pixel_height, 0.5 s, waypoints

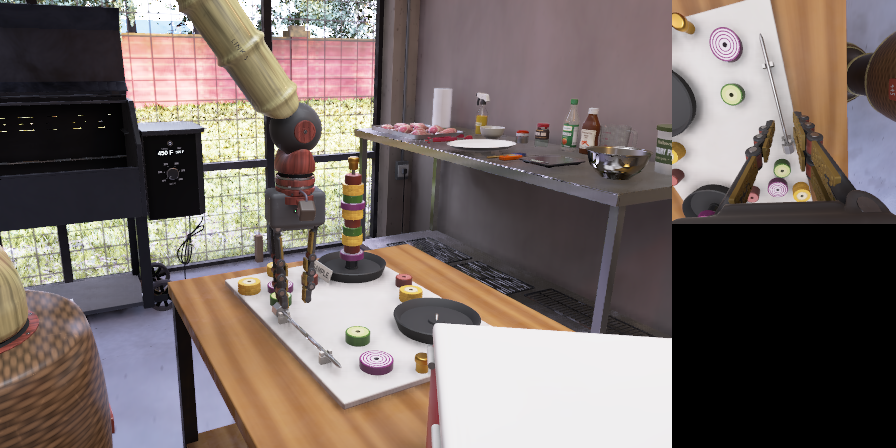R -67 388 892, -2 100 0, -95 -2 -33, 30. Camera 487, 0 29 96, 100 -1 0

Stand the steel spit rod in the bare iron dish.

R301309071500480499500
